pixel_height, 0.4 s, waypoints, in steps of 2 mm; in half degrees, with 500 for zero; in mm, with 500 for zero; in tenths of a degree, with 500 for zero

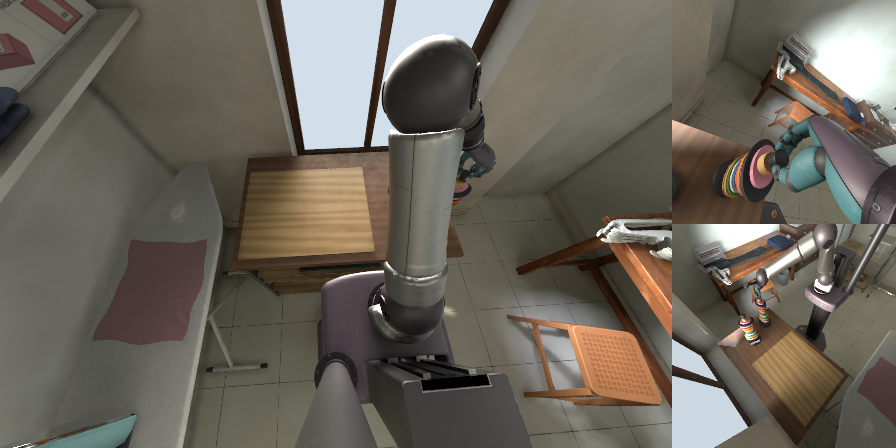R 412 552 474, 0 100 1, 99 0 -14, 20, tips 14 29 124, 24 63 125, 6 65 125, -10 42 56, -22 41 52. Base. Camera 1712, 0 89 46, 100 0 0

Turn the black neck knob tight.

R464171579499611501486t503525491i498487496m499488495r500500500l501499501 B500500500
